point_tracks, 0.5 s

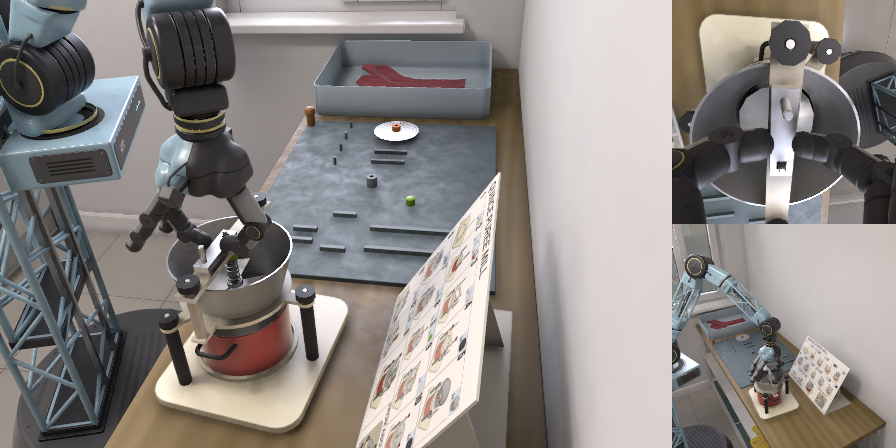R -165 31 839, -1 82 58, -95 -19 25, 14, tips 0 -21 158, 30 109 170, 0 17 161, -30 95 176. Base. Camera 711, -7 -83 -56
0: (205.3, 170.0, 0.770)
1: (226.0, 248.1, 0.835)
2: (203.6, 243.1, 0.843)
3: (0.000, -0.021, 0.158)
4: (0.030, 0.109, 0.170)
5: (0.000, 0.017, 0.161)
6: (-0.030, 0.095, 0.176)
base: (0.000, 0.000, 0.000)

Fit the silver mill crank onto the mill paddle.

0: (205.3, 171.2, 0.772)
1: (221.3, 248.1, 0.839)
2: (208.3, 245.1, 0.844)
3: (0.000, -0.013, 0.154)
4: (0.030, 0.110, 0.169)
5: (0.000, 0.005, 0.154)
6: (-0.030, 0.096, 0.176)
